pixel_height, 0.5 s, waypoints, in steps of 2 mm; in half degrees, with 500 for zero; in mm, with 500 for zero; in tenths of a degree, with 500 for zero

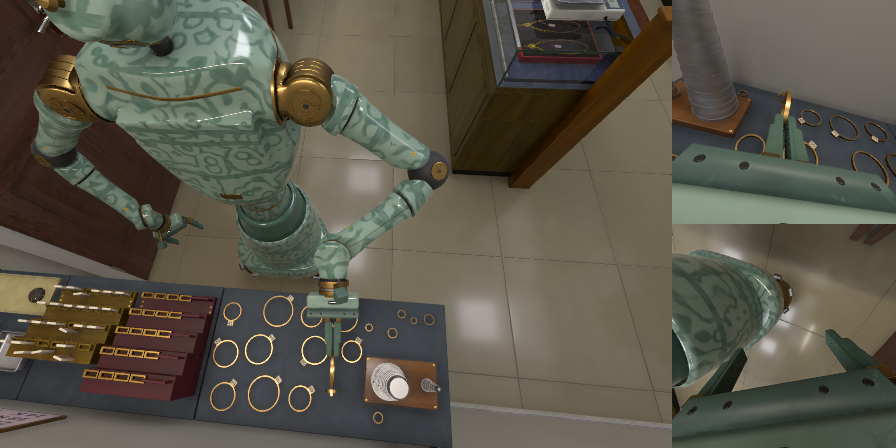R -633 1104 448, 24 97 8, -87 25 -43, 110. L -34 719 14, -2 36 -93, -100 0 2, 5. Base. Camera 1650, -3 92 40, 100 4 0

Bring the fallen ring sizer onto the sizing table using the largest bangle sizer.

R187233273 L332349464503500500497 B500500500
